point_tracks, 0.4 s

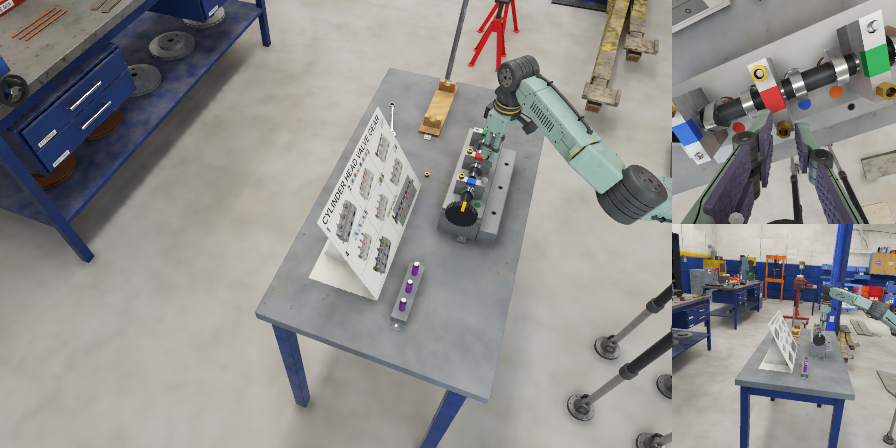R 424 -197 1292, 2 61 80, 69 -59 42, 21. Base. Camera 1107, -3 -60 -80
0: (503.1, 115.4, 1.196)
1: (487.6, 154.2, 1.283)
2: (496.0, 146.3, 1.300)
base: (0.000, 0.000, 0.000)

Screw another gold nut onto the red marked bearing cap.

0: (502.8, 114.9, 1.199)
1: (494.6, 155.0, 1.282)
2: (488.9, 144.5, 1.306)
